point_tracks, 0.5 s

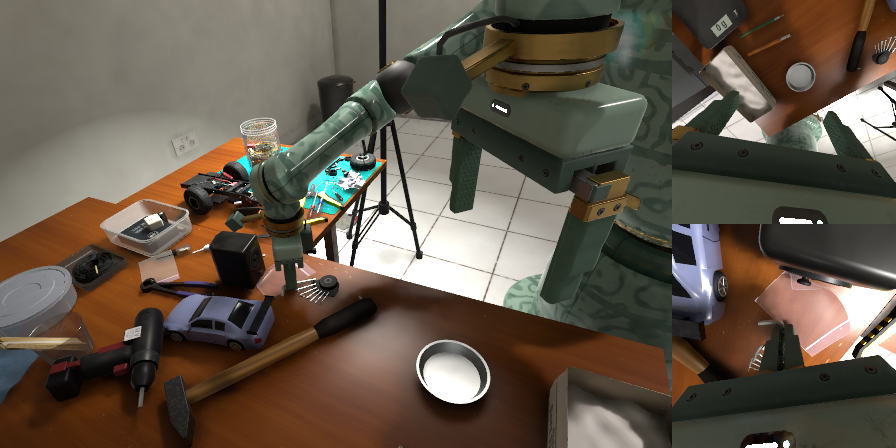R -85 106 693, 2 83 56, -18 -55 82, 4. L 135 9 297, 8 81 57, -28 -53 80, 110. Camera 495, -8 -82 -57
0: (284.0, 226.9, 0.626)
1: (290.6, 283.9, 0.683)
2: (289.5, 275.2, 0.703)
10: (537.3, 78.7, 0.228)
11: (458.5, 195.3, 0.348)
12: (565.3, 288.2, 0.245)

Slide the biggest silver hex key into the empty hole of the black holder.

0: (283.7, 228.4, 0.627)
1: (290.2, 284.6, 0.686)
2: (289.3, 277.2, 0.702)
10: (538.0, 78.4, 0.228)
11: (458.8, 195.2, 0.348)
12: (565.8, 288.2, 0.245)
